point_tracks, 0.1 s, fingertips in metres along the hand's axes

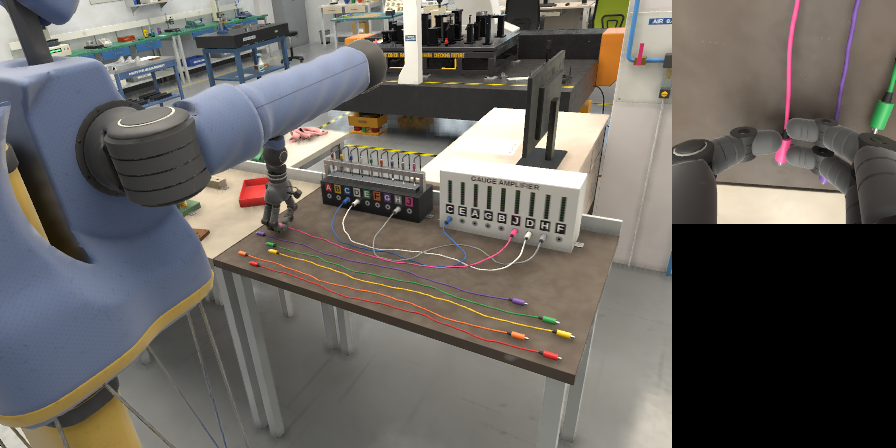R -181 10 1661, 3 86 51, -53 45 -72, 3, tips 0 -13 158, 15 11 159, -15 13 160. Base. Camera 779, -10 -88 -47
0: (278.3, 194.4, 1.599)
1: (283.6, 224.5, 1.669)
2: (279.5, 227.6, 1.652)
3 thumb: (0.000, -0.013, 0.158)
4 index: (0.015, 0.011, 0.159)
5 middle: (-0.015, 0.013, 0.160)
base: (0.000, 0.000, 0.000)

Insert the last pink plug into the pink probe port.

0: (278.7, 184.2, 1.580)
1: (283.9, 215.3, 1.648)
2: (279.7, 217.7, 1.634)
3 thumb: (0.000, 0.009, 0.142)
4 index: (0.015, -0.007, 0.148)
5 middle: (-0.015, -0.006, 0.147)
